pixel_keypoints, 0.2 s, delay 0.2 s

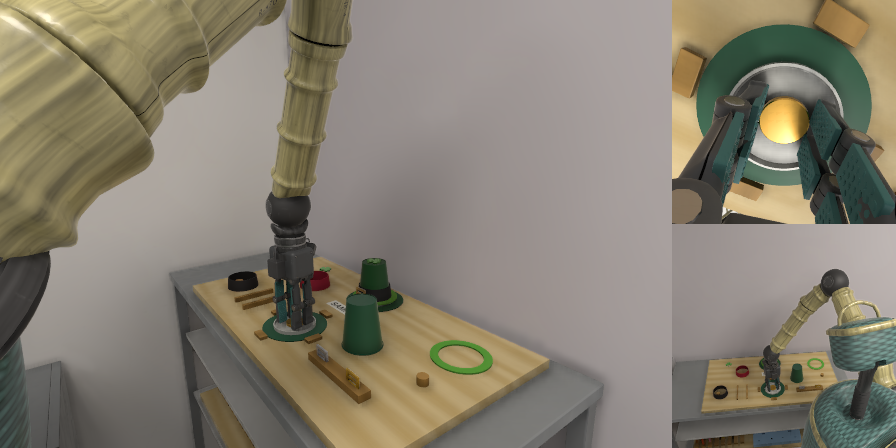R -87 189 837, 3 98 22, 71 13 -70, 36. Base. Camera 411, -3 -97 -22

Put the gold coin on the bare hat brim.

R455552500448626506468642494 B500500500
